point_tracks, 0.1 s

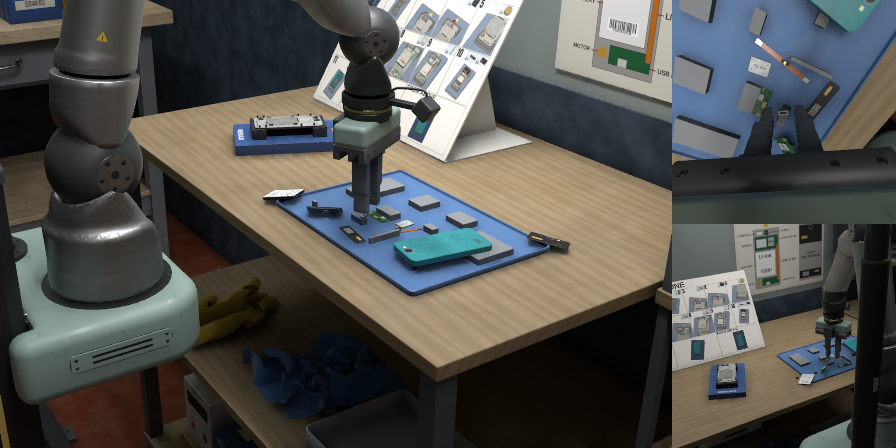R 42 -33 1248, 0 91 42, -47 37 -80, 22. Camera 531, 0 -91 -42
0: (367.1, 114.5, 1.198)
1: (372.7, 193.3, 1.265)
2: (359.0, 204.0, 1.231)

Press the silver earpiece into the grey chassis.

0: (366.9, 114.7, 1.199)
1: (372.8, 193.5, 1.265)
2: (359.1, 204.2, 1.232)
